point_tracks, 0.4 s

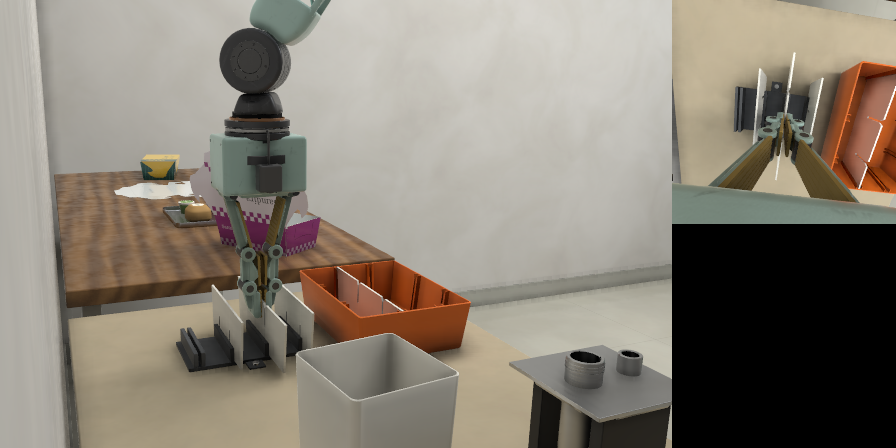R -111 111 976, -1 98 22, 92 -8 39, 1. Camera 396, 1 -98 -22
0: (257.7, 218.7, 0.950)
1: (251.8, 299.9, 0.972)
2: (265.9, 298.1, 0.981)

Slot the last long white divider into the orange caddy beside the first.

0: (258.3, 188.3, 0.941)
1: (252.4, 270.9, 0.964)
2: (265.8, 269.5, 0.971)
